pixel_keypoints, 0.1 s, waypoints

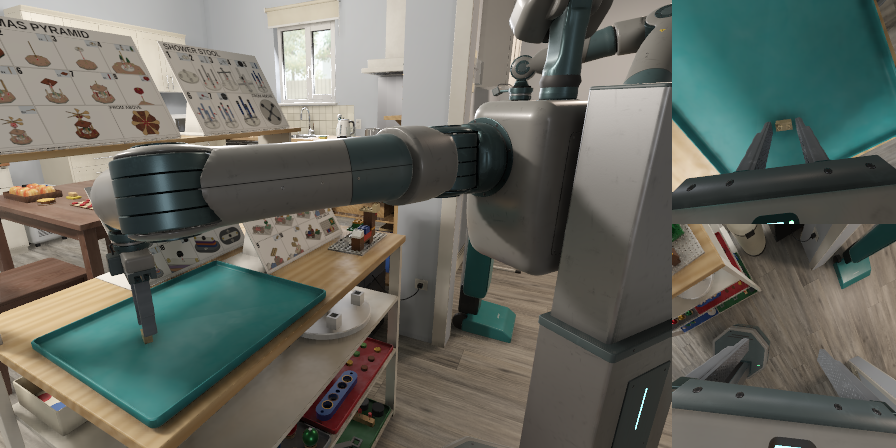R 583 -234 1243, 1 96 30, 91 -14 40, 128. L -384 201 767, 1 95 30, 60 23 -77, 44. Base. Camera 458, -1 -95 -30

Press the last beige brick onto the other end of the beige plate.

R679336500658395500690391500 L302574505317665506309644505 B500500500
